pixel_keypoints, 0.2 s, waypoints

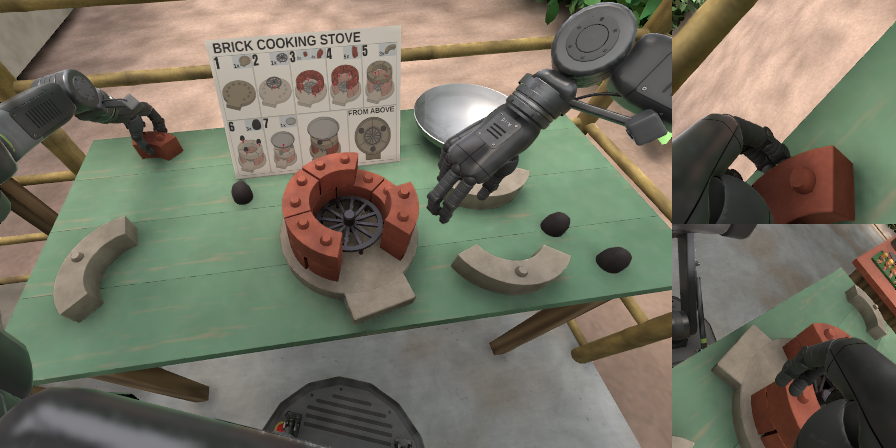R 193 -33 466, 1 56 83, -89 38 -24, 64, tips 15 7 124, 24 86 126, 7 86 126, -10 40 66, -22 40 59. L -454 -207 769, 2 57 82, -11 82 -56, 41, tips 15 -18 124, 24 -74 125, 6 -74 125, -10 -40 63, -21 -40 56. Base. Head 11 52. Camera 1342, -1 -57 -82

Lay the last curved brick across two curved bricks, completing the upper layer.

R686399512662463521631511493t500500500i500501500m500499500r500500500l501499501 L288301482312378490321360479t503467490i498517496m500517494r500500497l501499499 B500500500
